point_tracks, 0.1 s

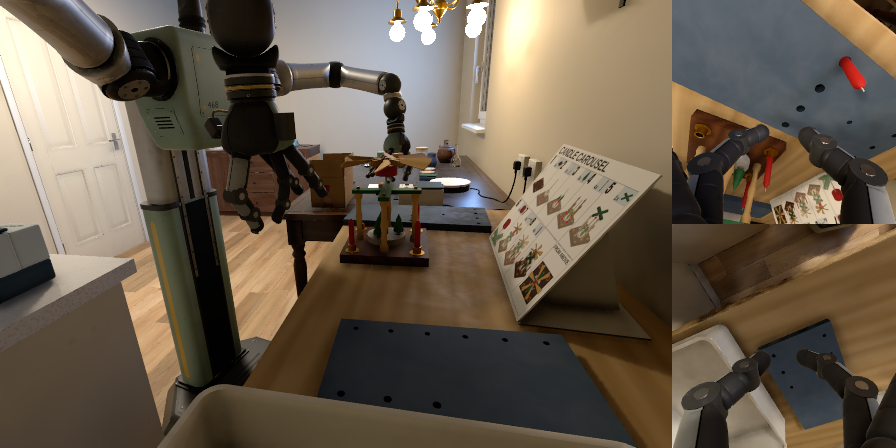R -94 -12 460, 5 94 33, 52 -31 80, 23, tips 0 -21 145, 23 102 129, 0 19 147, -23 102 129. L 216 -163 1159, 6 100 2, 98 -7 17, 26, tips 0 23 145, 23 -102 129, 0 -21 147, -23 -101 131. Base. Camera 371, -5 -95 -32
0: (254.3, 122.7, 0.420)
1: (255.0, 219.1, 0.443)
2: (276.3, 210.0, 0.477)
3: (0.000, -0.021, 0.145)
4: (0.023, 0.102, 0.129)
5: (0.000, 0.019, 0.147)
6: (-0.023, 0.102, 0.129)
10: (395.8, 140.5, 1.157)
11: (404.3, 175.3, 1.163)
12: (391.5, 175.9, 1.155)
13: (0.000, 0.023, 0.145)
14: (0.023, -0.102, 0.129)
15: (0.000, -0.021, 0.147)
16: (-0.023, -0.101, 0.131)
base: (0.000, 0.000, 0.000)

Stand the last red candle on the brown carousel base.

0: (254.2, 122.3, 0.420)
1: (254.8, 218.7, 0.443)
2: (276.2, 209.6, 0.477)
3: (0.000, -0.021, 0.146)
4: (0.023, 0.103, 0.130)
6: (-0.023, 0.103, 0.130)
10: (405.3, 143.5, 1.204)
11: (413.5, 176.6, 1.198)
12: (400.6, 177.0, 1.195)
14: (0.023, -0.103, 0.129)
15: (0.000, -0.022, 0.147)
16: (-0.023, -0.104, 0.128)
